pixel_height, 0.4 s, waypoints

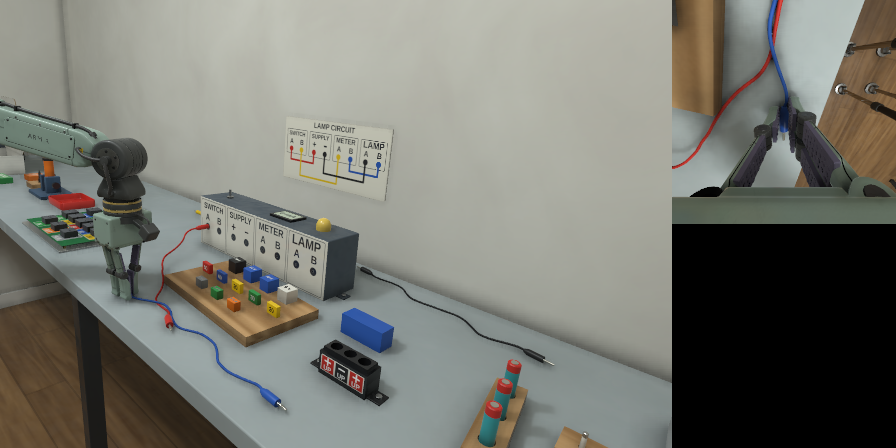R -369 372 745, 0 100 0, -50 0 -86, 10. Base. Camera 392, 2 27 96, 100 -9 0

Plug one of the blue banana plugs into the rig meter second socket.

R138229124531536489490 B500500500
